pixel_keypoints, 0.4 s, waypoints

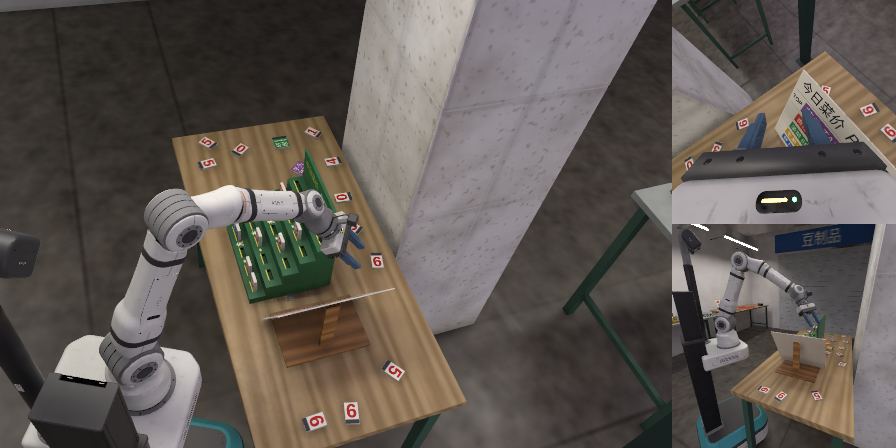R 57 81 1572, 58 56 60, -20 81 -56, 52. Base. Camera 1572, 11 -63 -77

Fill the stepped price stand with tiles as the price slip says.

R544544479565570484556604485 B500500500
